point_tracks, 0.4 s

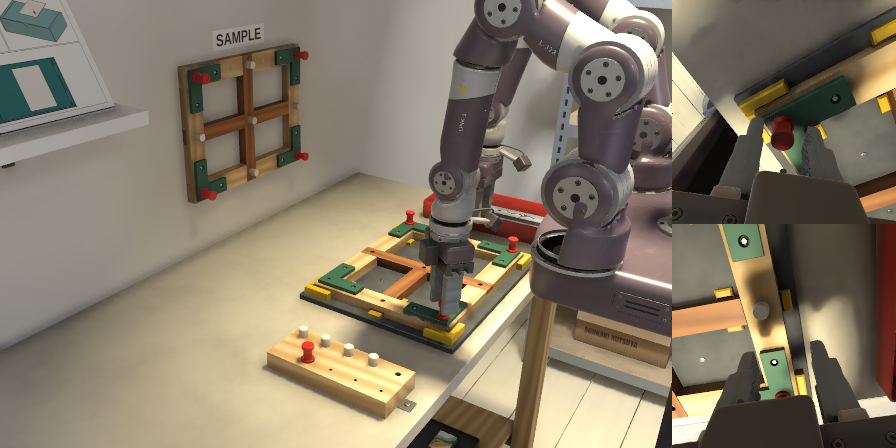R 303 -24 1455, -2 92 40, 56 -33 76, 46. L 184 131 1166, -1 92 40, -28 -39 88, 36. Base. Camera 647, 2 -91 -40
0: (483.7, 157.6, 1.407)
1: (471.5, 216.4, 1.430)
2: (483.9, 206.7, 1.480)
10: (448.4, 235.6, 1.119)
11: (436.3, 291.9, 1.191)
12: (450.0, 307.8, 1.142)
base: (0.000, 0.000, 0.000)

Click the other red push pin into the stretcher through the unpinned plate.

0: (484.1, 157.6, 1.407)
1: (471.9, 216.4, 1.430)
2: (484.3, 206.7, 1.480)
10: (433.4, 216.6, 1.088)
11: (423.7, 275.3, 1.161)
12: (433.2, 291.4, 1.111)
